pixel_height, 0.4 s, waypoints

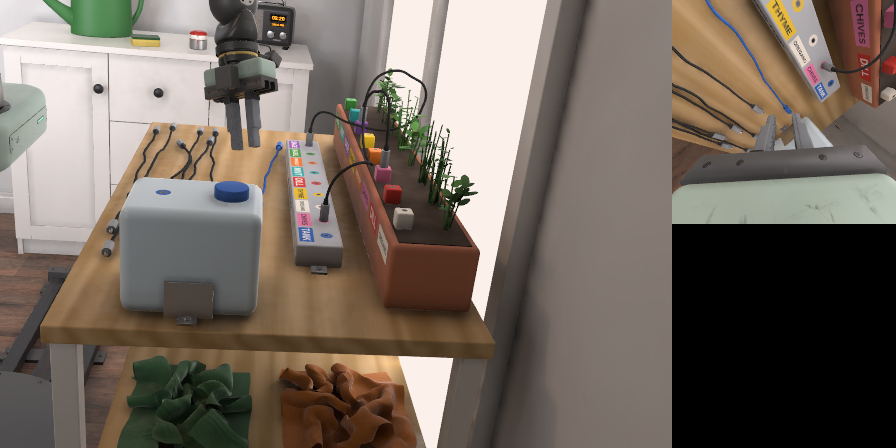R -111 328 1131, 18 90 -40, 84 -35 -42, 23. Base. Camera 470, 4 37 93, 100 -10 0

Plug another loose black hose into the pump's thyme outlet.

R214161101470469529500 B500500500
